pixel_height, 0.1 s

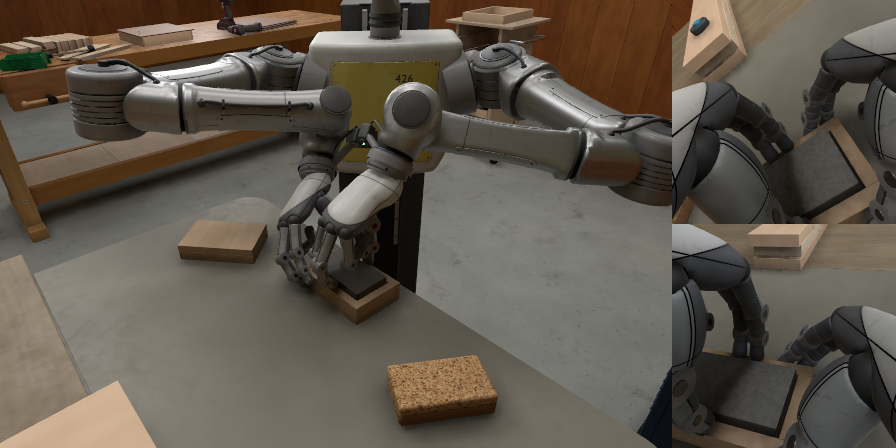R -23 431 592, 40 79 -47, -76 0 -65, 79, tips 11 4 134, 25 99 136, 7 99 135, -11 44 67. L 5 409 557, 0 100 -1, 76 1 65, 59, tips 13 -13 134, 26 -89 135, 7 -89 135, -11 -43 72. Camera 455, -2 52 86, 100 3 0

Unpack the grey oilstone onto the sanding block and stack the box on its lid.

R328263024500500500485t501531497i499485500m499484498r500500497 L347266044500500500496t501497500i500503500m500503500r500499500
